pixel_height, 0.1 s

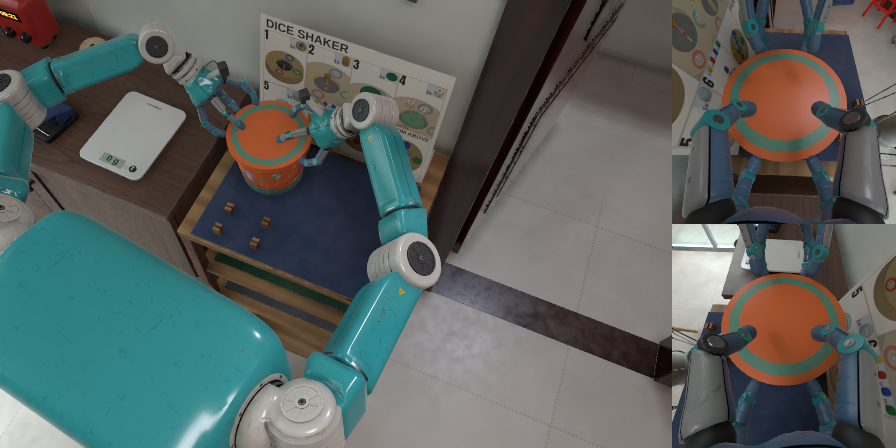R -48 979 719, -66 70 26, 72 50 49, 81, tips 0 -47 123, 46 0 123, 0 48 123, -48 0 123. L -178 978 768, 66 71 -25, 22 -50 -84, 81, tips 0 47 123, 47 0 123, 0 -48 123, -48 0 123. Camera 1150, 3 88 47, 100 -3 0

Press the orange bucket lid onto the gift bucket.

R302137173500500500494t500500500i501500500m500494499r506500500 L233113176500500499494t500501500i500500500m500506500r506500500
